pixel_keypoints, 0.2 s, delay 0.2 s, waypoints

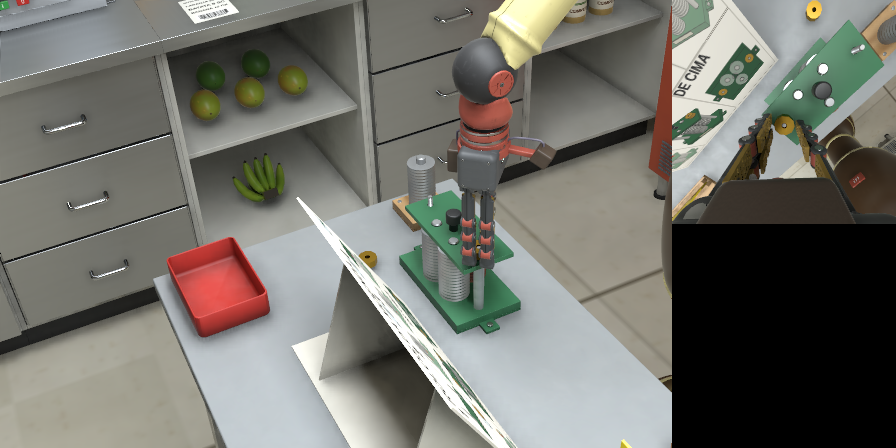R 211 28 1305, 8 79 60, 35 -59 73, 38. Base. Camera 968, -9 -79 -60

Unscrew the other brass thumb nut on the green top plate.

R645425500629543504658513496
